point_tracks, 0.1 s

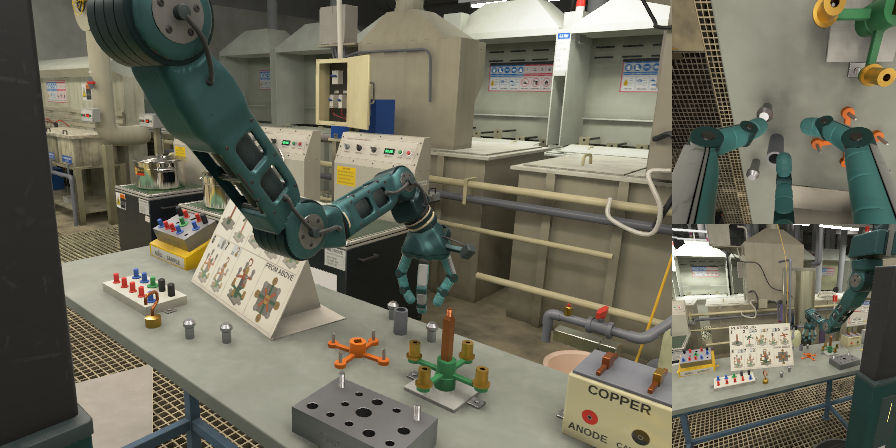R 173 151 1059, -1 97 23, -96 5 -26, 43, tips 0 -30 153, 26 15 153, -26 15 152. Base. Camera 491, 1 -97 -24
0: (425.6, 240.9, 1.032)
1: (437.0, 298.1, 1.068)
2: (407.9, 301.0, 1.051)
3: (0.000, -0.030, 0.153)
4: (0.026, 0.015, 0.153)
5: (-0.026, 0.015, 0.152)
base: (0.000, 0.000, 0.000)

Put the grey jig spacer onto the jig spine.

0: (409.9, 239.2, 1.069)
1: (421.5, 294.5, 1.105)
2: (393.0, 297.1, 1.089)
3: (0.000, -0.029, 0.153)
5: (-0.025, 0.014, 0.152)
